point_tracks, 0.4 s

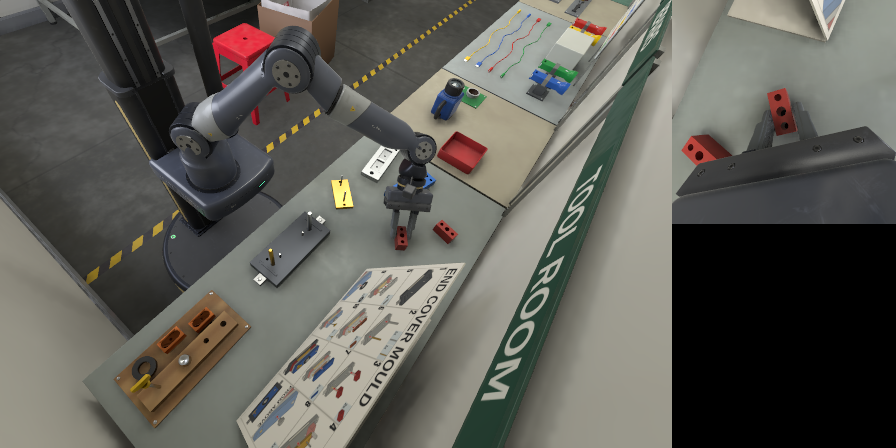R 172 26 821, -10 92 37, -99 -8 -7, 31. Base. Camera 721, 9 -52 -85
0: (408.6, 189.0, 0.776)
1: (409.3, 233.5, 0.822)
2: (390.6, 232.0, 0.819)
base: (0.000, 0.000, 0.000)

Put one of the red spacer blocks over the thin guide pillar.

0: (408.5, 187.1, 0.770)
1: (403.9, 231.7, 0.814)
2: (396.4, 231.1, 0.813)
